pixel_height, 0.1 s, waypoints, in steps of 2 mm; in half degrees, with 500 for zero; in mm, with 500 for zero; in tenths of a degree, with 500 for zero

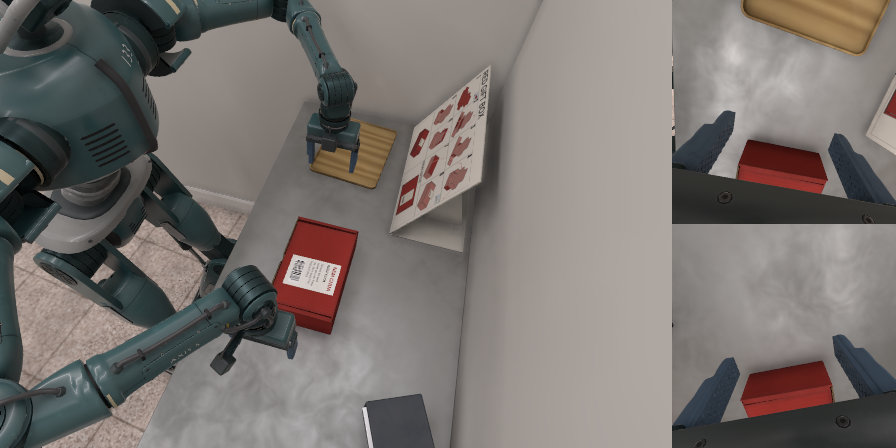R -92 747 253, 1 100 0, -97 1 26, 90. L 26 745 700, 0 100 -1, 97 0 -26, 90. Base. Camera 1658, 4 82 57, 100 -5 0

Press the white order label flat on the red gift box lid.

R260348456500500501499 L331161457 B501500500
